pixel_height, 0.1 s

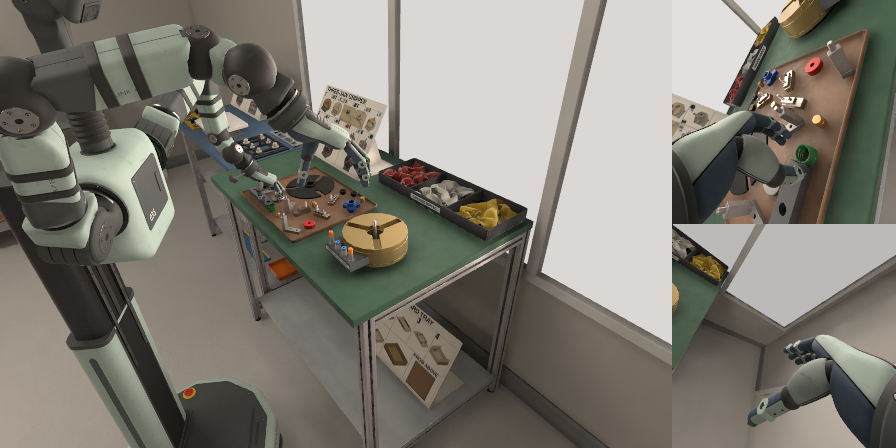R -29 304 603, 0 100 0, 100 0 6, 81, tips 13 -10 103, 18 89 104, 3 89 105, -11 90 102. L -281 713 1289, 0 100 0, -100 0 -6, 40, tips 12 -13 104, 20 -65 105, 5 -66 105, -8 -34 56. Base. Camera 762, -4 54 84, 100 7 0

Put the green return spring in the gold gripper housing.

R331178458 L270198049500500500501t500500500i500500500m500500500r500500500 B500500500
